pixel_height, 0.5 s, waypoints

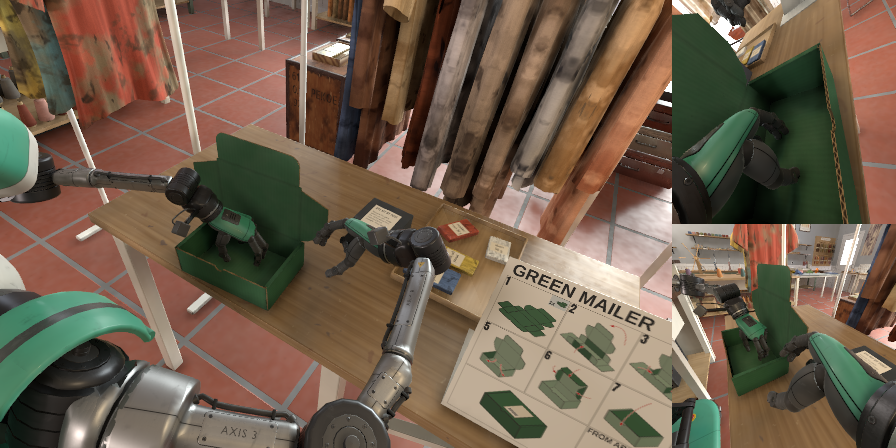R 24 564 540, -64 77 -2, -28 -21 94, 59, tips 15 12 125, 24 86 125, 6 86 125, -10 40 66, -21 39 59. L -173 696 645, 1 100 1, -100 1 0, 55, tips 14 -12 124, 24 -83 126, 6 -82 125, -9 -40 66, -21 -39 60. Base. Camera 714, 5 66 75, 100 -7 0

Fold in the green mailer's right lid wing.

R342242151486536536507t500494500i500501500m500502500r500500501l500500500 L241262003500499501485t506496501i499500500m500499500l500500500 B500500500
